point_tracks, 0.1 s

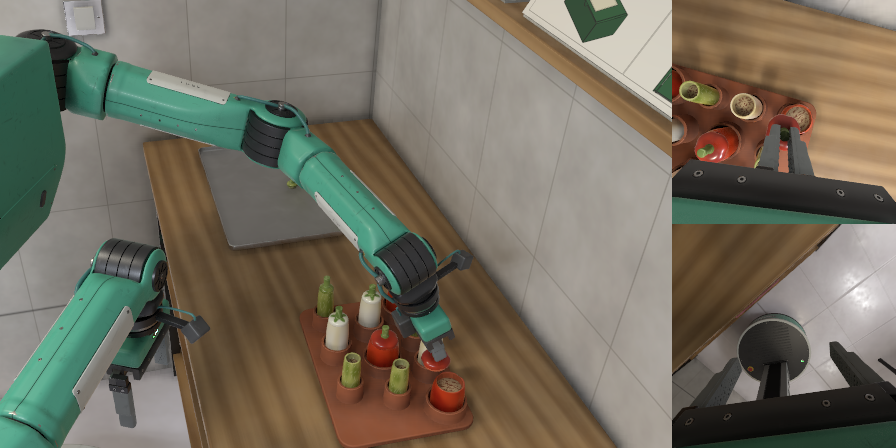R -267 228 1076, -5 82 57, -19 56 -81, 110. L 163 203 1246, 30 70 65, 35 55 -76, 11. Base. Camera 1854, 5 -82 -57
0: (136.1, 321.5, 1.007)
1: (162.0, 353.1, 1.128)
2: (125.3, 420.5, 1.023)
10: (418.2, 301.0, 1.168)
11: (439.3, 354.3, 1.234)
12: (430.8, 341.6, 1.257)
base: (0.000, 0.000, 0.000)

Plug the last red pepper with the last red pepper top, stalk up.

0: (136.1, 321.3, 1.007)
1: (162.0, 352.9, 1.128)
2: (125.3, 420.3, 1.023)
10: (418.3, 300.1, 1.170)
11: (439.0, 352.7, 1.237)
12: (431.3, 341.2, 1.258)
